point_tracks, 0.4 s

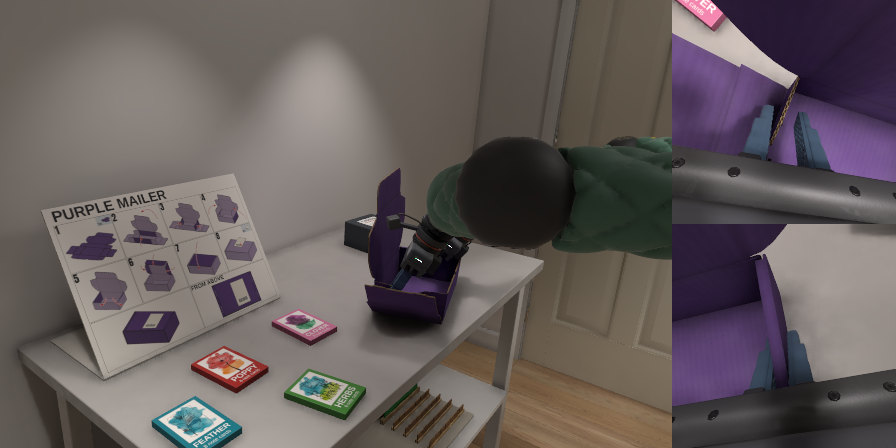R 223 109 1311, -58 69 43, 35 -27 90, 10. L 125 140 1108, -48 80 37, 25 -28 93, 24. Base. Camera 1347, 4 -95 -31
0: (456.0, 233.9, 1.259)
1: (422.3, 268.2, 1.298)
2: (424.6, 264.1, 1.325)
10: (424.3, 244.6, 1.064)
11: (395.1, 284.6, 1.129)
12: (392.1, 292.8, 1.088)
base: (0.000, 0.000, 0.000)

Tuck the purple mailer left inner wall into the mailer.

0: (456.0, 234.7, 1.260)
1: (422.4, 268.8, 1.300)
2: (424.5, 265.2, 1.324)
10: (438.7, 228.9, 0.963)
11: (404.8, 266.6, 1.042)
12: (400.8, 276.7, 1.007)
